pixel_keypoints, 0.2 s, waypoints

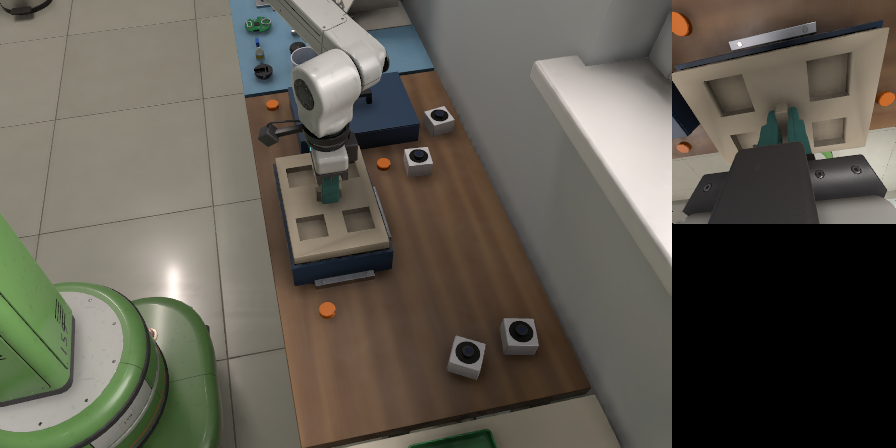R -12 -55 993, 2 62 79, 19 77 -61, 13. Base. Camera 832, -2 -62 -78

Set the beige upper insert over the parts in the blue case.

R490376504490447500493460508
